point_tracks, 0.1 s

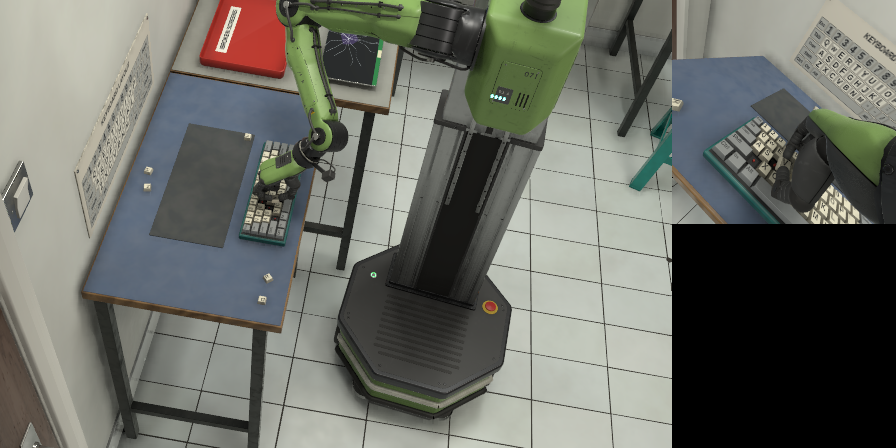R -141 -56 1888, -12 61 78, -99 0 -15, 5, tips 18 32 107, 18 60 108, 7 44 64, -10 42 56. Base. Camera 1517, 10 -61 -79
0: (276.9, 163.4, 1.794)
1: (279.0, 198.5, 1.889)
2: (268.2, 198.5, 1.886)
3: (0.018, 0.032, 0.107)
4: (0.018, 0.060, 0.108)
5: (0.007, 0.044, 0.064)
6: (-0.010, 0.042, 0.056)
base: (0.000, 0.000, 0.000)

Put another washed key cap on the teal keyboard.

0: (280.7, 160.4, 1.811)
1: (281.5, 195.6, 1.906)
2: (273.0, 194.5, 1.905)
3: (0.018, 0.035, 0.104)
4: (0.019, 0.054, 0.106)
5: (0.007, 0.044, 0.063)
6: (-0.010, 0.042, 0.057)
